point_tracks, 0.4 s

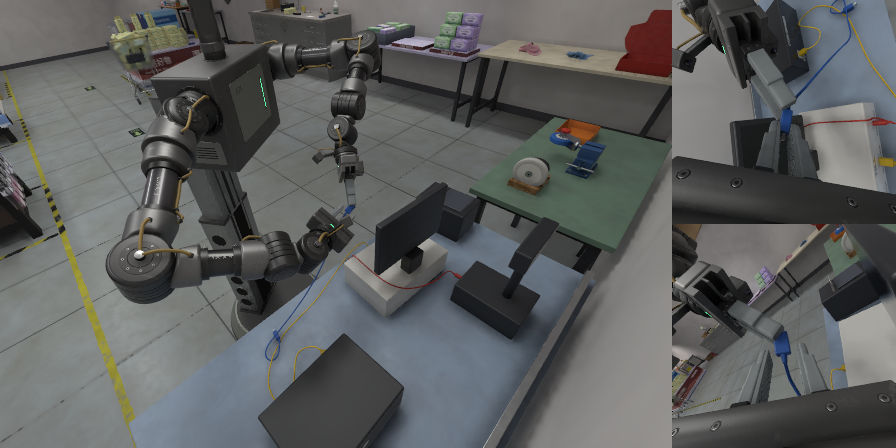R 26 -28 842, 43 -45 78, 76 65 -4, 30. L 44 -62 857, 12 98 -13, -6 14 99, 11. Base. Camera 871, -6 -74 -67
0: (324.8, 233.8, 0.748)
1: (337.6, 207.3, 0.843)
2: (351.3, 218.8, 0.841)
10: (345.5, 160.4, 0.873)
11: (350.1, 202.1, 0.872)
12: (351.3, 199.8, 0.842)
base: (0.000, 0.000, 0.000)

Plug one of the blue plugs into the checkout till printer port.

0: (327.0, 231.3, 0.758)
1: (339.4, 205.4, 0.853)
2: (352.9, 216.8, 0.851)
10: (345.4, 160.4, 0.872)
11: (350.2, 201.8, 0.867)
12: (351.0, 200.3, 0.847)
